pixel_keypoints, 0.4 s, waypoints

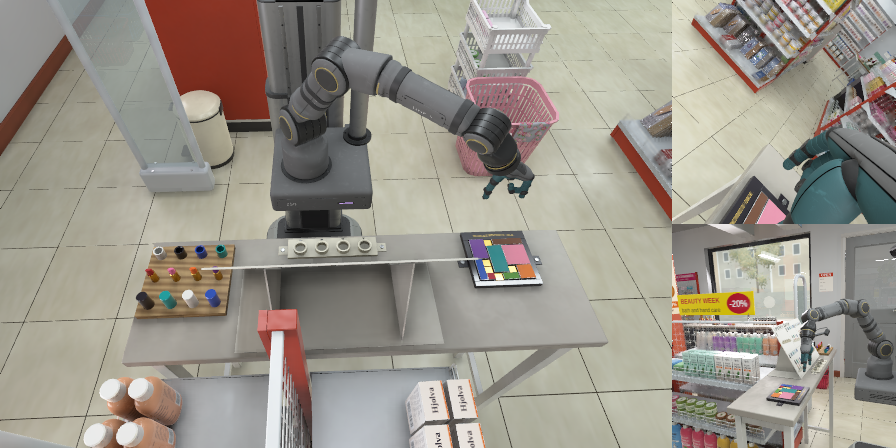R 366 -64 836, -1 59 81, 100 -2 4, 45, tips 12 0 104, 12 79 105, 5 37 62. Base. Camera 1631, 1 -59 -81

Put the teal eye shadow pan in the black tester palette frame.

done
